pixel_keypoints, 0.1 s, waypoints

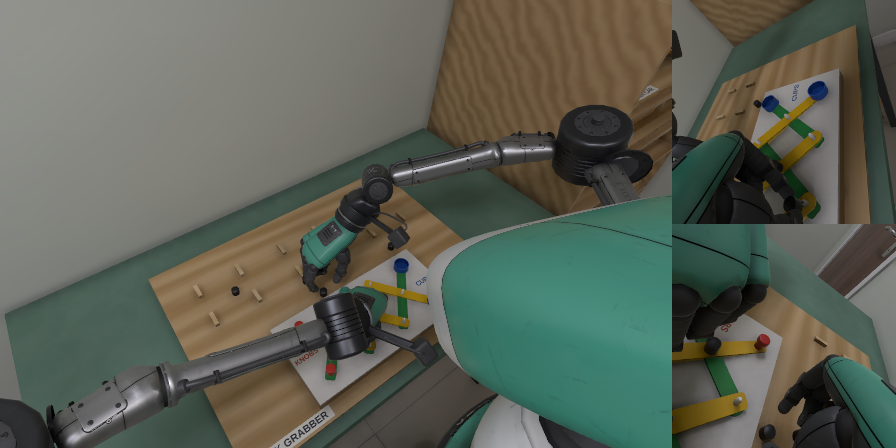R -19 111 786, -1 69 72, -88 33 -33, 17, tips 15 24 124, 15 70 126, 6 43 74, -10 40 66, -22 39 59. L 52 188 690, -2 69 73, -36 67 -65, 3, tips 15 -33 124, 16 -57 126, 6 -46 62, -10 -43 56, -22 -42 51. Base. Camera 1502, 2 -68 -73

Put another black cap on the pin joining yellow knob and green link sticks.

R487525506494581505479591507t500501500i500500500m500500500r500500500l500500500 L539607501531673504534658499t501489496i502511496m500501501r500500500l501501501 B500500500
